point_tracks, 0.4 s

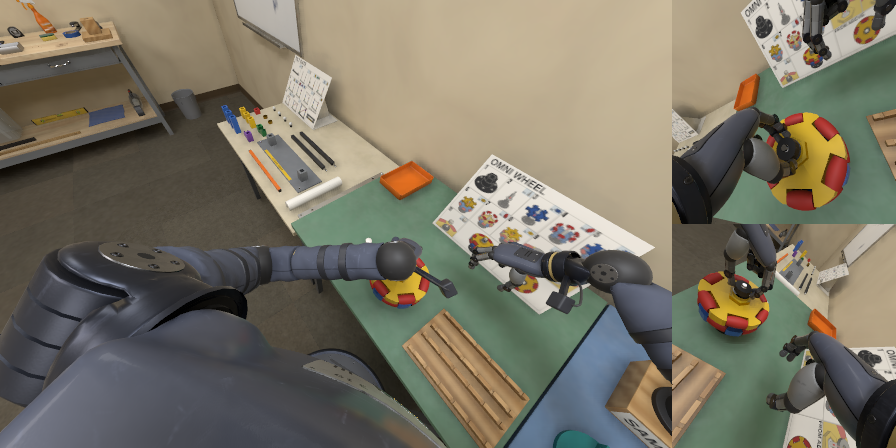R 389 131 574, 0 58 81, -57 -66 48, 62, tips 15 8 124, 24 85 125, 6 85 125, -10 40 66, -21 40 60. L 183 122 612, 1 60 80, -58 66 -48, 35, tips 15 -23 124, 24 -73 125, 6 -73 125, -10 -40 66, -22 -39 59. Base. Camera 1521, 0 -58 -81
0: (517.9, 251.5, 0.476)
1: (501.7, 286.8, 0.554)
2: (473.1, 262.1, 0.593)
3: (0.015, 0.008, 0.124)
4: (0.024, 0.085, 0.125)
5: (0.006, 0.085, 0.125)
6: (-0.010, 0.040, 0.066)
7: (-0.021, 0.040, 0.060)
10: (414.2, 244.8, 0.515)
11: (397.6, 275.3, 0.599)
12: (406.3, 260.3, 0.625)
13: (0.015, -0.023, 0.124)
14: (0.024, -0.073, 0.125)
15: (0.006, -0.073, 0.125)
16: (-0.010, -0.040, 0.066)
17: (-0.022, -0.039, 0.059)
base: (0.000, 0.000, 0.000)

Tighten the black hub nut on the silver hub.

0: (517.6, 251.4, 0.476)
1: (501.6, 286.7, 0.554)
2: (472.8, 261.9, 0.593)
5: (0.006, 0.086, 0.125)
7: (-0.021, 0.040, 0.059)
10: (414.4, 244.8, 0.515)
11: (398.0, 271.7, 0.604)
12: (405.8, 263.3, 0.619)
13: (0.016, -0.031, 0.123)
14: (0.023, -0.067, 0.124)
15: (0.006, -0.067, 0.124)
16: (-0.010, -0.040, 0.060)
17: (-0.020, -0.039, 0.055)
